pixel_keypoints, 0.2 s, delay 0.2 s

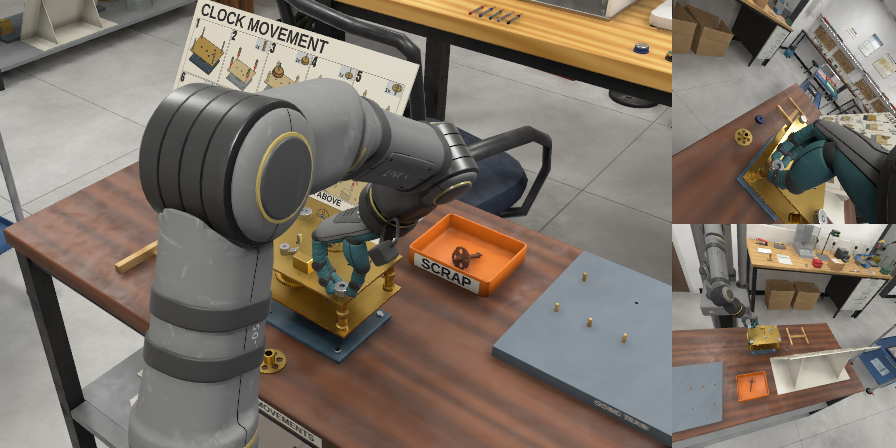R 6 69 918, 2 82 57, -81 -32 49, 10, tips 11 27 104, 20 48 105, 5 51 105. Base. Camera 702, -1 -82 -57

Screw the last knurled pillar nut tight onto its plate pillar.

R504457500505599498504583500t504513496i498493497m500493497 B500500500
